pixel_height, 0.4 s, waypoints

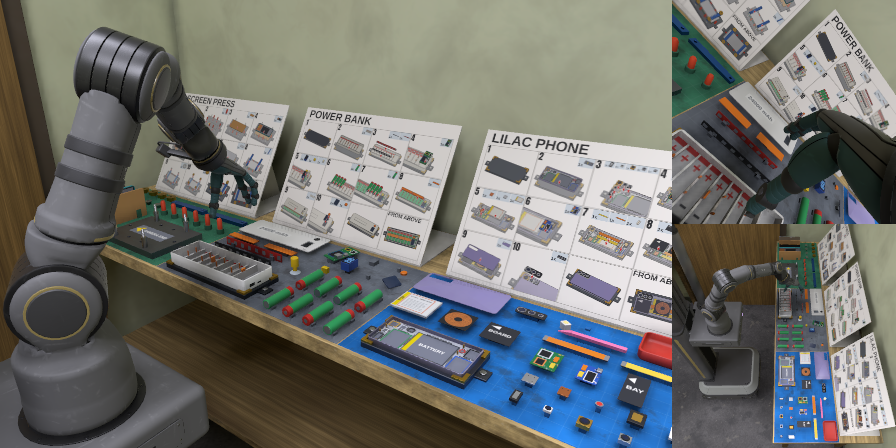R -212 362 1017, 0 100 0, 61 0 79, 81, tips 13 -10 103, 18 89 104, 3 90 105. Base. Camera 494, -1 37 93, 100 2 0

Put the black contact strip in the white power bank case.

R229205124500500499500 B500500500
